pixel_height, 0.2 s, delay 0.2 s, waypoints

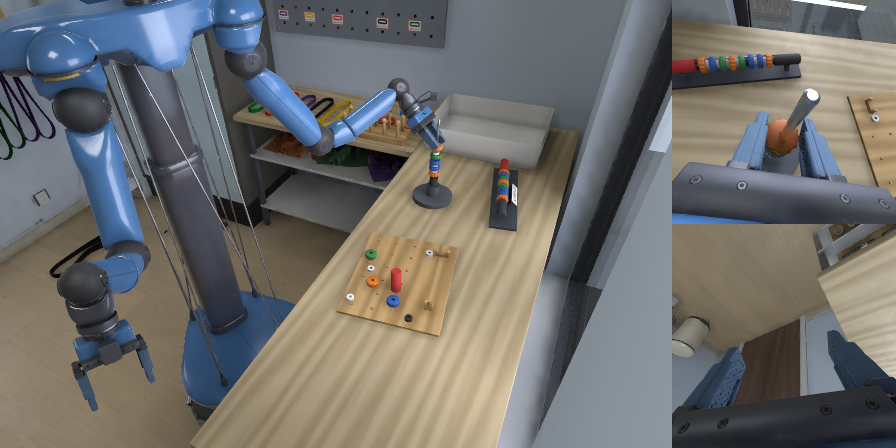R -459 761 473, 11 93 -36, 78 15 61, 94. L 298 771 1363, 57 70 -42, -59 0 -80, 37. Base. Camera 1003, -4 63 78, 100 6 0

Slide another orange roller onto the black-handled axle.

R121387241 L436144223501501500512 B500500500
